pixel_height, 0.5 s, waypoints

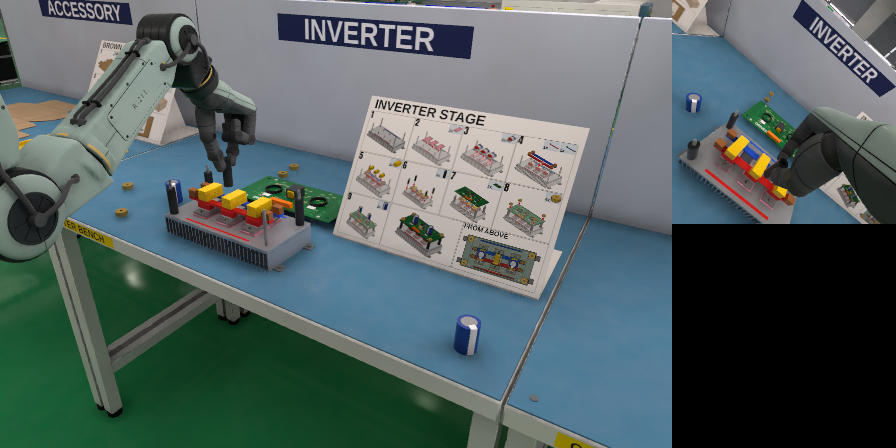R -205 335 901, 0 100 0, 47 0 88, 4, tips 21 38 148, 22 69 150, 8 54 76, -13 52 67. Base. Camera 517, 0 46 89, 100 0 0

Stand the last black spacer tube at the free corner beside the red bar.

R262178178500510500496t501511497i502489497m500499501r500500500 B500500500
